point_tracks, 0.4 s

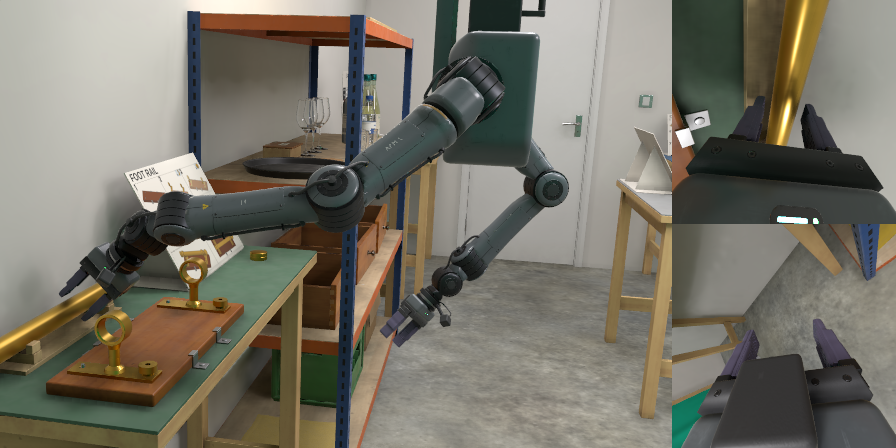R 152 302 1978, -70 71 2, 44 40 80, 79. L -492 149 1406, -72 64 28, -67 -74 -3, 52. Base. Camera 1367, 3 -98 -21
0: (422.8, 303.7, 1.975)
1: (384.4, 330.1, 1.938)
2: (398.2, 340.4, 2.018)
10: (117.4, 261.7, 1.373)
11: (64.8, 287.2, 1.405)
12: (90.5, 314.9, 1.407)
base: (0.000, 0.000, 0.000)

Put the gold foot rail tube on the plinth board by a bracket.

0: (422.8, 303.7, 1.975)
1: (384.4, 330.1, 1.938)
2: (398.2, 340.4, 2.017)
10: (111.9, 266.9, 1.378)
11: (64.1, 297.2, 1.410)
12: (80.5, 314.9, 1.411)
